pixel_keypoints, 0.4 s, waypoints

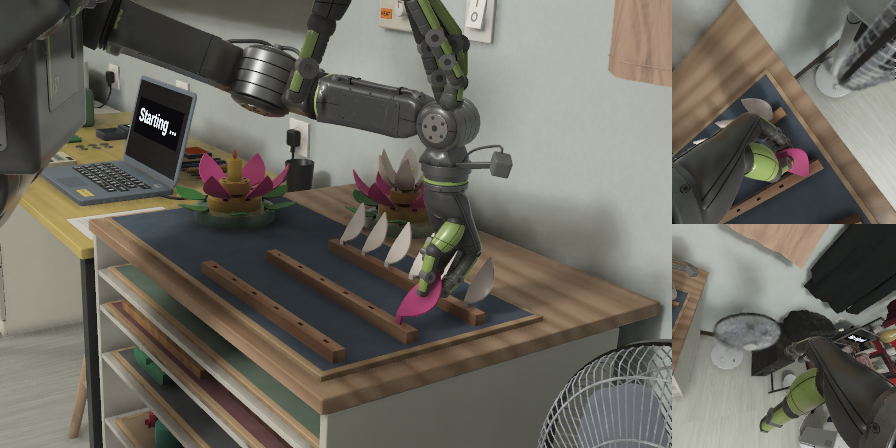R 29 -106 710, -3 96 29, 100 1 8, 96, tips 15 -12 123, 21 106 124, 4 106 125, -13 107 122, -28 104 102. L 123 88 1192, -50 86 -7, -66 -44 -61, 0, tips 15 -40 124, 23 -53 125, 6 -51 125, -10 -40 64, -21 -39 58. Base. Camera 493, 4 -95 -29

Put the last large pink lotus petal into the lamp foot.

R542102501463297500607302500 L626444499575552509585562507t502486495i498507497m499507496r500500495l501500497 B500500500
